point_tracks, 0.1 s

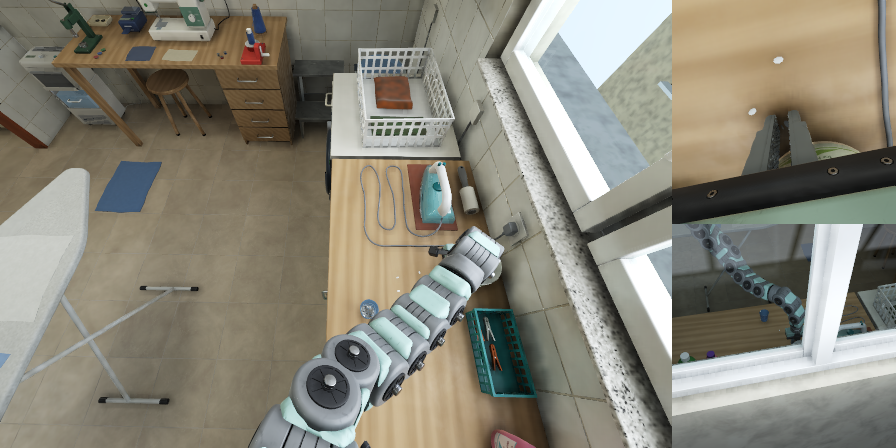R 360 175 897, 0 46 89, 1 -89 46, 13. Base. Camera 889, 0 -46 -89
0: (453.0, 262.4, 0.790)
1: (439.7, 278.2, 0.889)
2: (438.0, 268.9, 0.904)
base: (0.000, 0.000, 0.000)

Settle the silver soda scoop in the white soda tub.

0: (453.0, 262.4, 0.790)
1: (439.6, 277.8, 0.890)
2: (438.1, 269.4, 0.904)
